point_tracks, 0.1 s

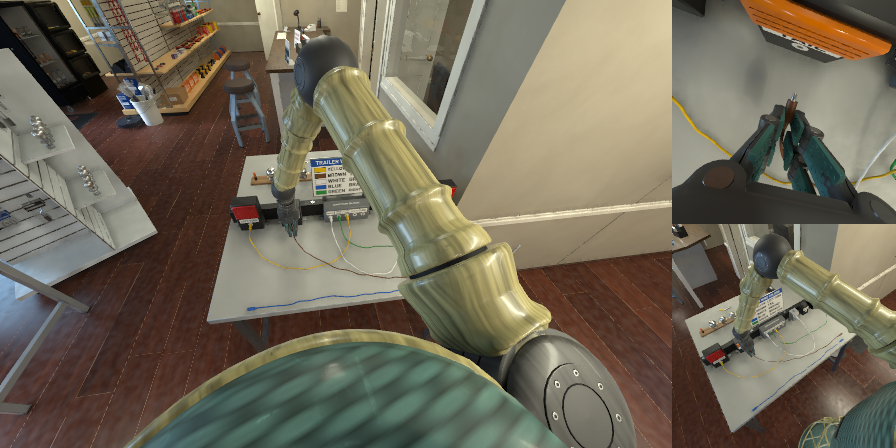R -192 27 1012, 0 67 74, 99 -12 10, 11. Base. Camera 842, 0 -68 -74
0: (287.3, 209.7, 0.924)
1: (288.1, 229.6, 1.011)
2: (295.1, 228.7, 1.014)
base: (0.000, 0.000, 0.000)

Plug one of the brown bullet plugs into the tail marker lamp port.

0: (287.6, 208.6, 0.930)
1: (289.6, 228.2, 1.018)
2: (294.1, 227.7, 1.020)
